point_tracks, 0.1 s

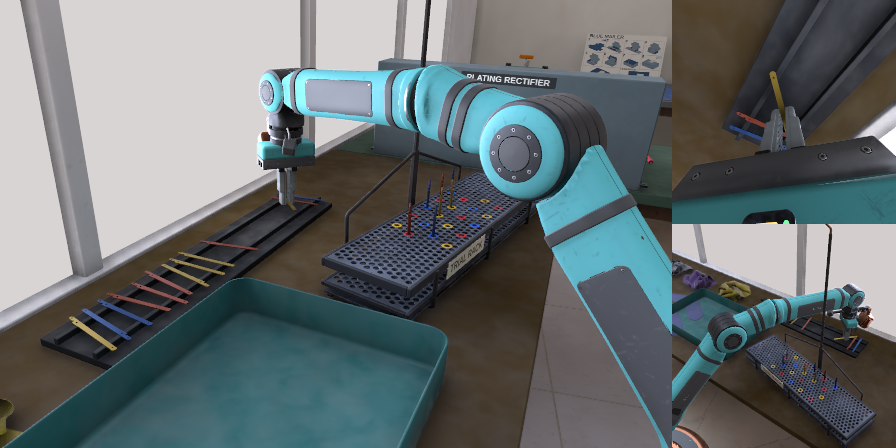R -104 -55 1132, -2 92 39, -92 13 -36, 7. Base. Camera 438, 2 -92 -39
0: (285.1, 141.5, 1.085)
1: (291.8, 196.2, 1.137)
2: (279.8, 197.6, 1.127)
base: (0.000, 0.000, 0.000)

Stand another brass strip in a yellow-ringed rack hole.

0: (285.5, 141.4, 1.084)
1: (291.9, 197.3, 1.129)
2: (280.4, 196.3, 1.133)
